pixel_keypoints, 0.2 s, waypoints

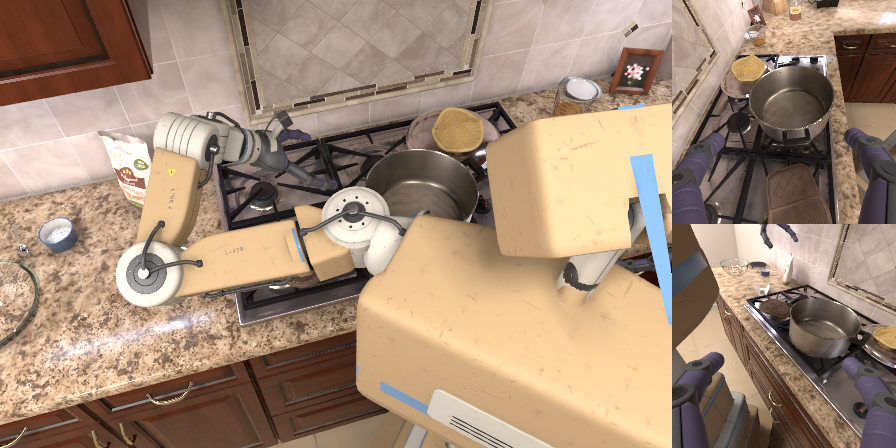R 487 18 881, -84 1 54, 35 -76 55, 112, tips 0 -65 147, 0 64 147. L -37 -123 991, 73 6 68, 41 76 -50, 113, tips 0 65 146, 0 -65 147. Camera 1061, -3 -61 -79

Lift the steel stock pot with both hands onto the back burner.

R848491523763530543772444509t500507499i500490499 L429392505491441511473364489t500493500i500511500
